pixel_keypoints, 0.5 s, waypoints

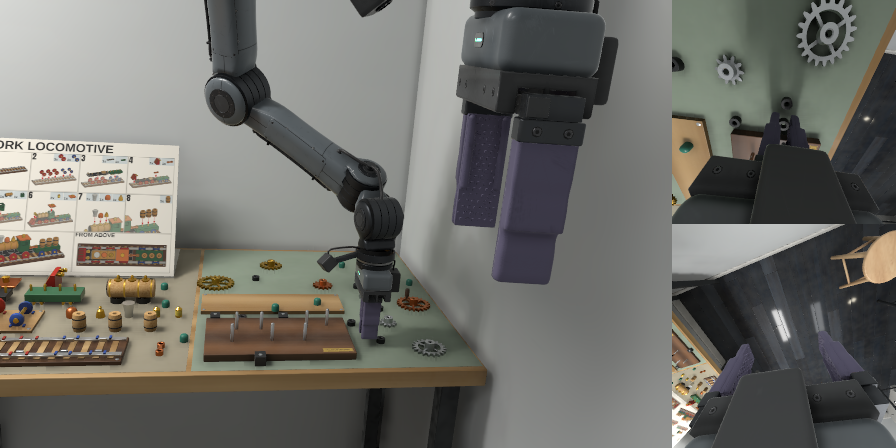R 96 4 371, -7 96 28, 2 28 -96, 94. L 58 190 1119, -7 96 28, 12 28 -95, 14. Base. Camera 514, 7 -96 -28

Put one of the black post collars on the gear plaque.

R690194500 L518520474513620481511614469 B500500500
